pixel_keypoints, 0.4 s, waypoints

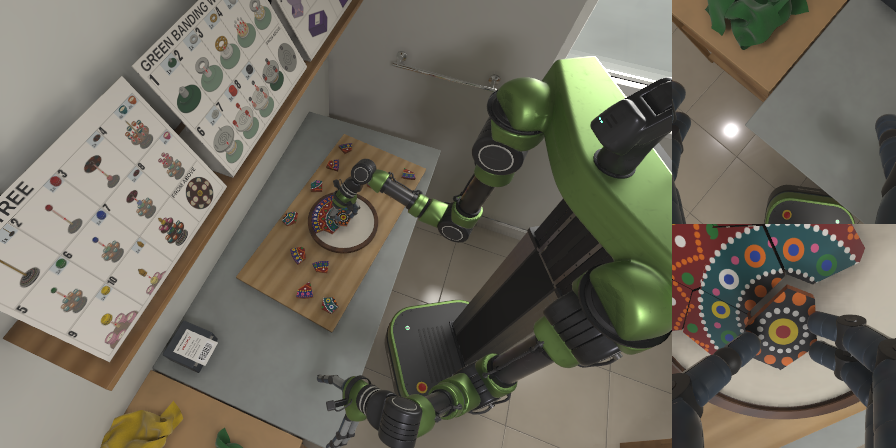R 30 -31 1520, 0 51 86, 88 -41 25, 33, tips 0 -25 145, 12 24 147, -12 25 147. L -18 439 952, -56 53 64, -22 -84 50, 126, tips 0 75 145, 12 -74 147, -12 -74 147. Base. Camera 1357, 0 -51 -86

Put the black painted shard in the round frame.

R508461508503492509511485506t500509497i500493498m500492498 L522757501 B500500500
